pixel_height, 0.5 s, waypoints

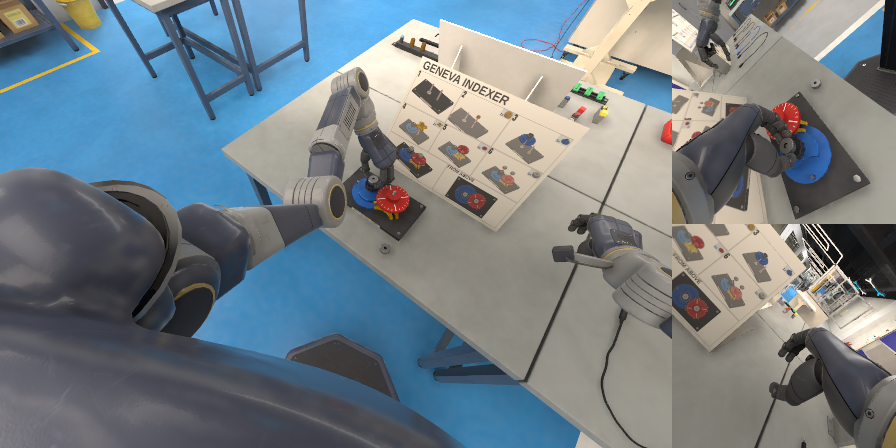R 516 525 259, 23 94 27, 39 -34 86, 43, tips 15 18 124, 24 76 125, 6 76 125, -10 40 66, -22 39 60. L 102 576 477, 0 100 0, -72 0 70, 24, tips 15 -27 124, 24 -66 125, 6 -66 125, -10 -43 56, -22 -42 51. Camera 661, 0 87 50, 100 0 0

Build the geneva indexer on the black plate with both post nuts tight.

R573241136500500500499t500501500i500499500m500500500r500500500l500500500 L373178085500413500507t500502500i500497500m500496500r500501502l501502503
